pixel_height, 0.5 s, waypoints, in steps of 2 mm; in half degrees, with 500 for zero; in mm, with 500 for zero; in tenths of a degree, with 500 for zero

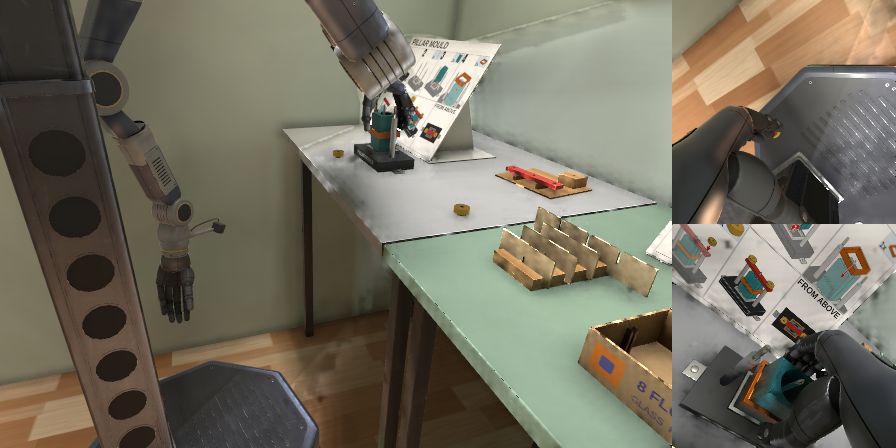R 116 220 1000, 1 100 -1, 95 -1 32, 67, tips 15 6 125, 21 88 126, 4 87 125, -13 88 122, -27 90 109. L -339 615 797, 26 69 -68, 40 -72 -57, 96, tips 15 12 123, 21 -106 124, 4 -106 125, -13 -107 122, -28 -104 102. Base. Camera 1109, 1 43 90, 100 -1 0

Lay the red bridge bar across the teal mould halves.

R393084490501499499529t500482498i500516499m500519500r501516500l500511495 L186310247500500500500 B500500500
